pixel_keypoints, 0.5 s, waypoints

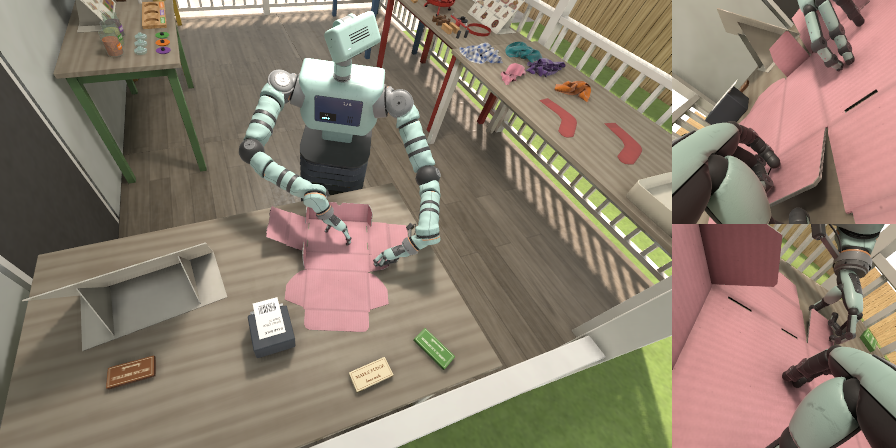R 5 46 1262, -7 62 78, 86 43 -27, 81, tips 12 -9 104, 17 86 105, 4 89 104. L 173 149 1207, -27 65 71, 89 -11 44, 28, tips 13 -12 90, 13 -67 91, 5 -36 62. Base. Camera 1839, 7 -61 -79

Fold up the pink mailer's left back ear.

R503490506489509505511527507t500499500i500502499m500500501 L549514481541550470532551473t499500500i500499500m500499501 B500500500
